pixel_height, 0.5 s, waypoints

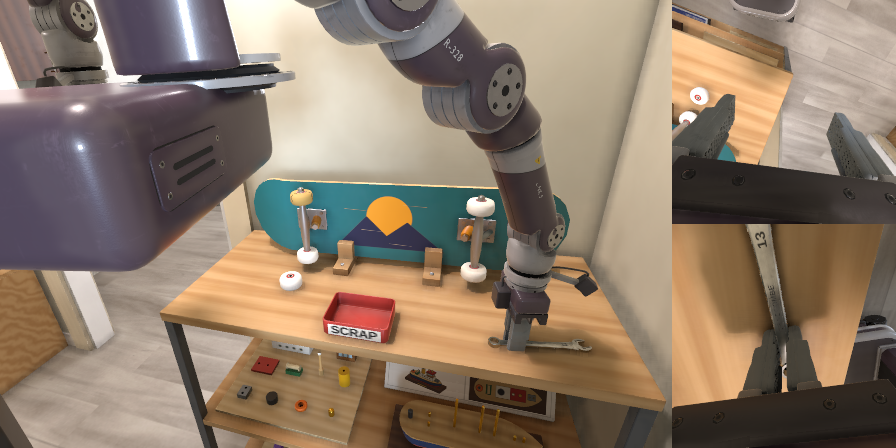R 294 483 515, -1 100 -1, -12 -1 -99, 12. L -398 144 618, 0 100 0, -99 0 13, 94. Base. Camera 495, -3 41 91, 100 6 0

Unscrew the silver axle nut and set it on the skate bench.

R514337016500500500510 L111165351 B500500500
